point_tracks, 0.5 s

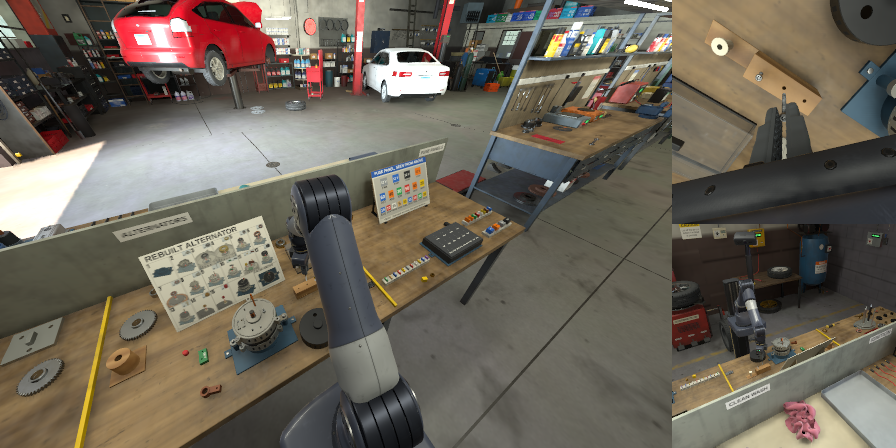R -119 178 868, 1 78 63, -15 62 -77, 8. Base. Camera 821, 0 -78 -63
0: (301.0, 247.0, 0.792)
1: (305.2, 266.2, 0.878)
2: (303.3, 271.8, 0.857)
base: (0.000, 0.000, 0.000)

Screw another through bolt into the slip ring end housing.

0: (295.6, 249.6, 0.752)
1: (300.2, 270.3, 0.835)
2: (298.8, 274.6, 0.820)
